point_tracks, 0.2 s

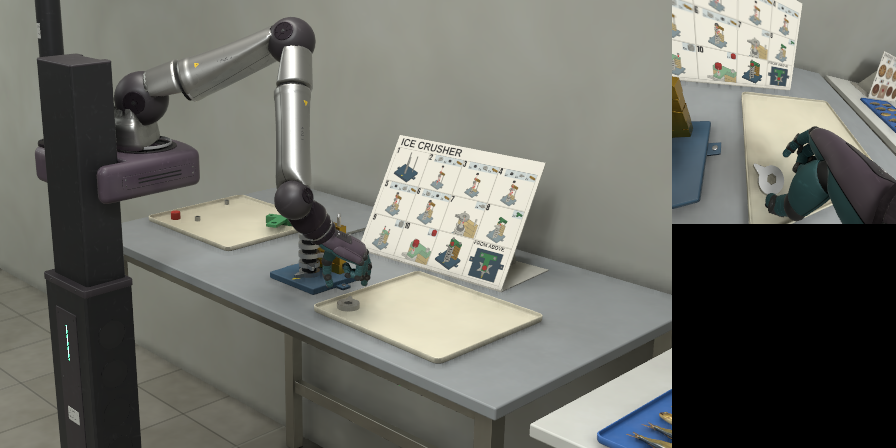R 23 118 2134, -3 85 52, 99 -3 11, 37, tips 15 11 124, 15 83 125, 6 43 74, -10 40 66, -22 39 60. Base. Camera 813, 0 -95 -30
0: (348.2, 231.0, 2.072)
1: (332.4, 280.4, 2.131)
2: (359.6, 279.5, 2.137)
3: (0.015, 0.011, 0.124)
4: (0.015, 0.083, 0.125)
5: (0.006, 0.043, 0.074)
6: (-0.010, 0.040, 0.066)
7: (-0.022, 0.039, 0.060)
base: (0.000, 0.000, 0.000)

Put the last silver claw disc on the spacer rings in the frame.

0: (347.5, 233.0, 2.074)
1: (332.5, 282.4, 2.134)
2: (359.8, 281.5, 2.139)
7: (-0.021, 0.039, 0.060)
